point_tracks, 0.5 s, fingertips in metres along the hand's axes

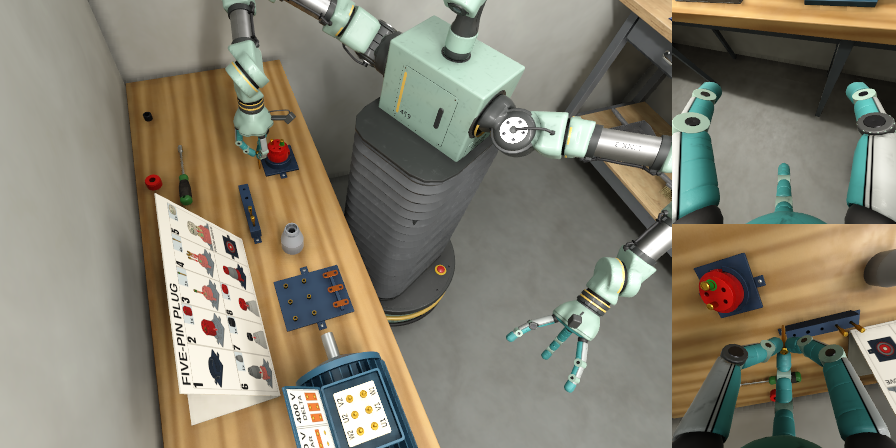R -208 -191 1108, -6 57 82, -43 73 -54, 5, tips 0 -10 146, 9 5 146, -9 5 146. L 463 301 940, -56 80 21, -81 -58 3, 142, tips 0 82 147, 71 -41 147, -71 -41 147. Base. Camera 992, 6 -55 -84
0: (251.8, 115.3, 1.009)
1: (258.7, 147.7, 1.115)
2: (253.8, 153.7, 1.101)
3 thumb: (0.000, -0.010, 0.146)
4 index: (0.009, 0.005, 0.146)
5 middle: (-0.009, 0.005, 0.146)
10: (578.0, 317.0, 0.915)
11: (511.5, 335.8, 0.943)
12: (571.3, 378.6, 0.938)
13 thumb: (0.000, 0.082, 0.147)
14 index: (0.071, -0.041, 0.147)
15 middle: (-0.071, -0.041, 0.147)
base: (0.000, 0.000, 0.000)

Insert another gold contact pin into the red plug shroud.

0: (266.5, 89.1, 1.054)
1: (272.0, 122.5, 1.159)
2: (267.3, 126.6, 1.149)
3 thumb: (0.000, 0.000, 0.141)
4 index: (-0.004, -0.003, 0.138)
5 middle: (0.004, -0.002, 0.138)
10: (578.0, 317.1, 0.915)
11: (511.5, 336.0, 0.943)
12: (571.4, 378.7, 0.938)
